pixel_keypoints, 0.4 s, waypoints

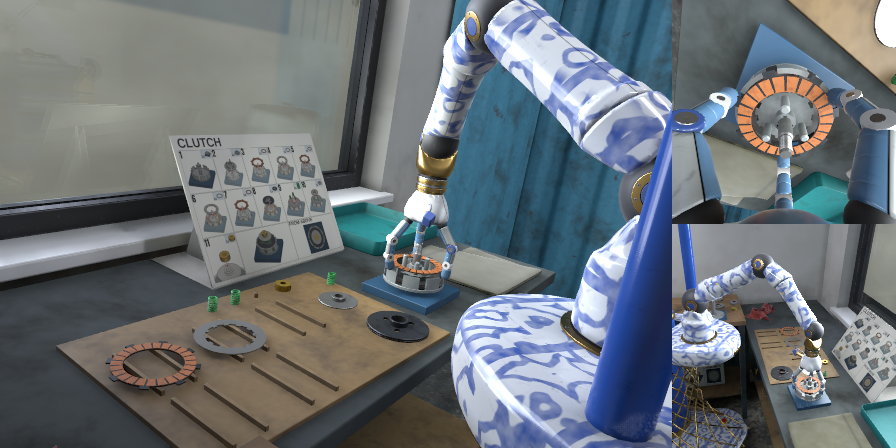R 165 78 1132, -13 95 27, -79 -27 55, 109, tips 0 -64 147, 53 29 147, -54 30 147. Base. Camera 426, 13 -96 -27

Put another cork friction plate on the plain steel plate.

R590469499610569498552538501t500498500i501501500m499501501 B500500500
